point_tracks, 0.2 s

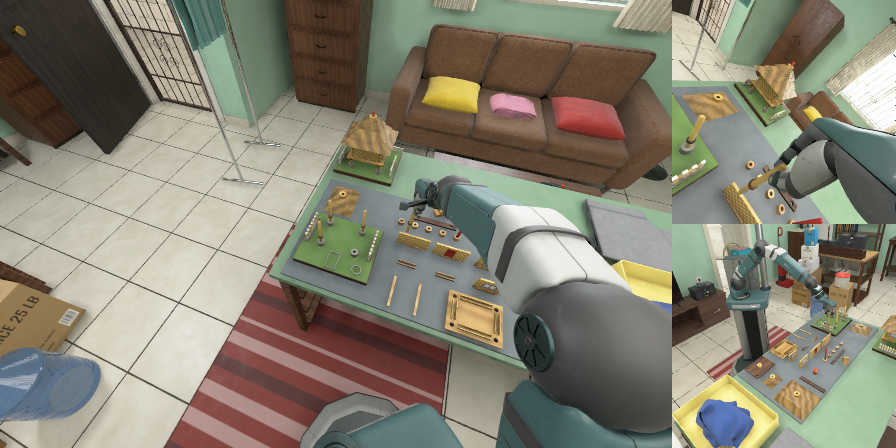R 233 -46 753, 1 53 85, 11 -84 53, 0, tips 15 35 124, 17 54 126, 6 45 62. Base. Head 72 54. Camera 803, 0 -58 -81
0: (427.5, 179.0, 0.651)
1: (415.7, 209.9, 0.747)
2: (415.3, 204.3, 0.758)
3: (0.015, 0.035, 0.124)
4: (0.017, 0.054, 0.126)
5: (0.006, 0.045, 0.062)
base: (0.000, 0.000, 0.000)
head: (1.248, 0.949)

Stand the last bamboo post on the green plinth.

0: (405.6, 182.8, 0.641)
1: (396.1, 213.6, 0.737)
2: (395.5, 207.9, 0.748)
3: (0.017, 0.045, 0.121)
4: (0.018, 0.044, 0.122)
